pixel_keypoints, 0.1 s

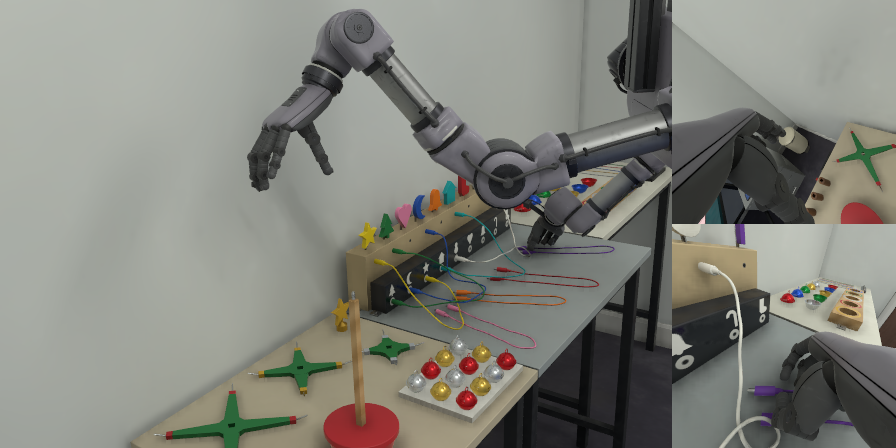R 551 67 2084, -35 81 47, 42 -31 85, 6, tips 15 31 109, 22 62 110, 5 44 74, -11 40 66, -27 37 60. L -67 -77 1145, 11 96 25, 90 -21 39, 96, tips 15 12 123, 26 -105 124, 5 -106 125, -16 -106 122, -40 -102 103. Base. Camera 806, -6 -94 -34

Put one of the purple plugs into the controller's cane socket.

R709487502688540504690536500t500500500i500500500m500499500r500500500l500500500 L447310500 B500500500
